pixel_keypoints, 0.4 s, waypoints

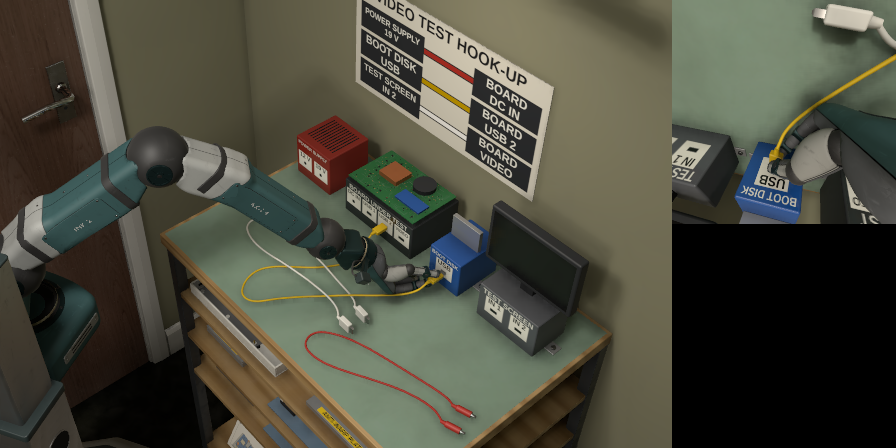R 183 100 1822, 100 -3 6, -3 60 80, 0, tips 16 38 124, 16 57 125, 7 45 63. Base. Camera 1382, 0 -72 -70

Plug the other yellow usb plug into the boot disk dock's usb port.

R534578500597570500596579500t501522491i505478490m500500500 B500500500
